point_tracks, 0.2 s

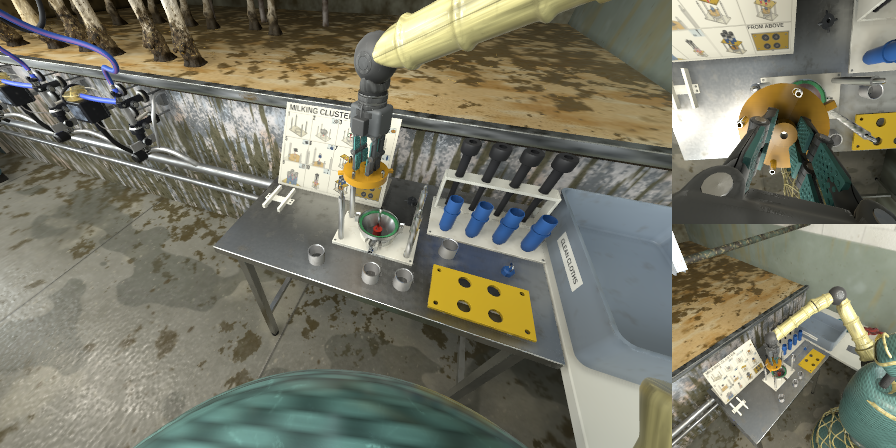R 78 -156 658, 0 70 72, 75 47 -46, 27. Camera 623, 0 -70 -71
0: (370.0, 115.3, 0.572)
1: (358.3, 158.8, 0.669)
2: (373.0, 165.4, 0.647)

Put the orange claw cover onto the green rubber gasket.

0: (383.4, 127.9, 0.580)
1: (372.0, 169.3, 0.676)
2: (382.7, 175.9, 0.656)
